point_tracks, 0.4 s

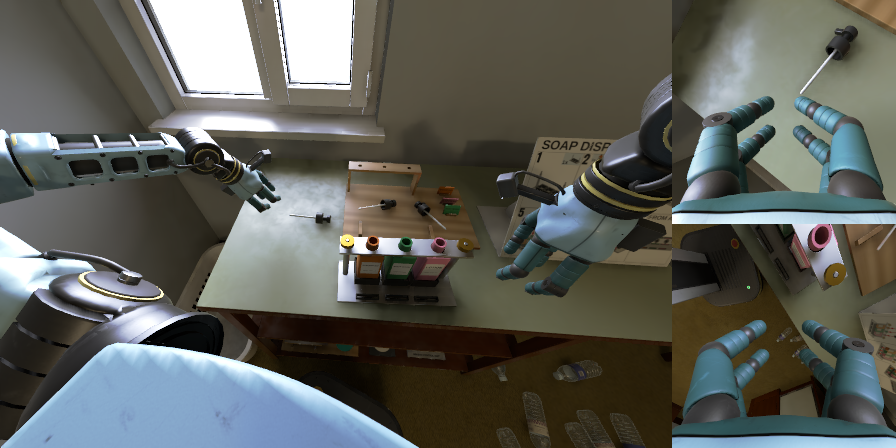R 270 61 330, 1 64 77, 58 -63 52, 36, tips 19 -26 131, 19 26 131, -19 26 131, -19 -26 131. L -184 -75 625, 32 27 91, 50 76 -41, 20, tips 19 18 130, 19 -18 130, -19 -18 130, -19 19 130. Base. Camera 533, 0 -64 -77
0: (593.5, 207.3, 0.238)
1: (518.5, 279.5, 0.315)
2: (524.7, 251.4, 0.344)
3: (0.019, -0.026, 0.131)
4: (0.019, 0.026, 0.131)
5: (-0.019, 0.026, 0.131)
6: (-0.019, -0.026, 0.131)
10: (236.9, 175.4, 0.516)
11: (270.7, 201.0, 0.617)
12: (265.1, 190.6, 0.633)
13: (0.019, 0.018, 0.130)
14: (0.019, -0.018, 0.130)
15: (-0.019, -0.018, 0.130)
16: (-0.019, 0.019, 0.130)
base: (0.000, 0.000, 0.000)

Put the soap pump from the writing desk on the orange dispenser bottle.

0: (593.5, 207.3, 0.238)
1: (518.3, 279.5, 0.315)
2: (524.6, 251.4, 0.345)
5: (-0.019, 0.025, 0.131)
10: (278.7, 191.1, 0.522)
11: (292.2, 213.3, 0.634)
12: (292.8, 201.2, 0.643)
13: (0.019, 0.015, 0.129)
14: (0.019, -0.013, 0.129)
15: (-0.019, -0.013, 0.129)
16: (-0.019, 0.013, 0.129)
